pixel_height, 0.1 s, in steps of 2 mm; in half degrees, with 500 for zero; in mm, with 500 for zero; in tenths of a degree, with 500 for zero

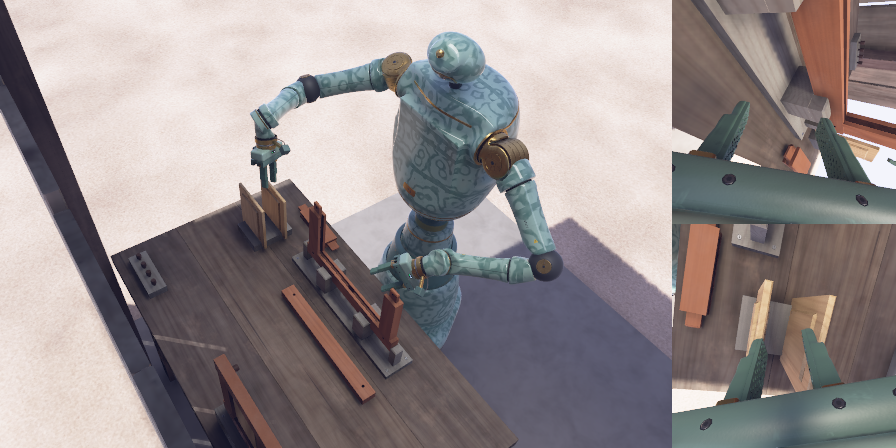R -158 1319 1332, 5 95 -31, -50 -25 -83, 36. L 198 1475 1071, -84 54 6, -51 -82 24, 66. Base. Camera 2388, 3 75 66, 100 -4 0

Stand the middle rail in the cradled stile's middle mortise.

R261181533499513484500 L375275453518502489500 B500500500
